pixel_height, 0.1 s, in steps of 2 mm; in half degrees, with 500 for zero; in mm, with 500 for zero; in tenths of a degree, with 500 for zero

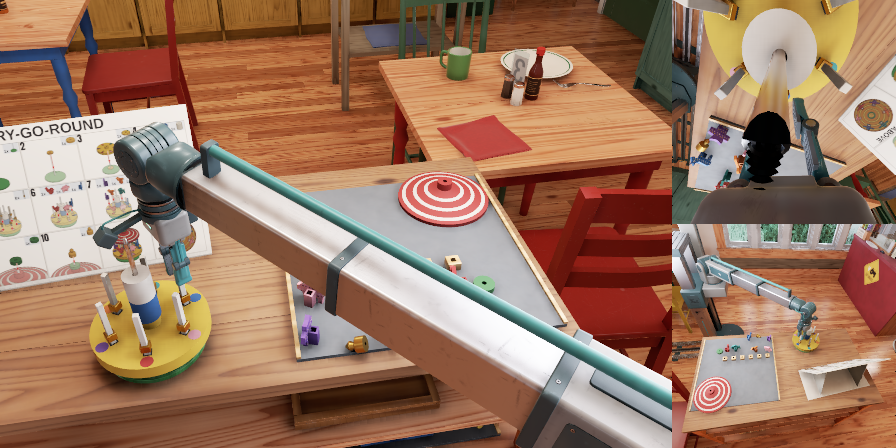R -268 666 703, 0 100 0, -63 0 77, 21. Base. Camera 1649, -1 63 78, 100 1 0

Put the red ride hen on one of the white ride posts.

R176265496 B500500500
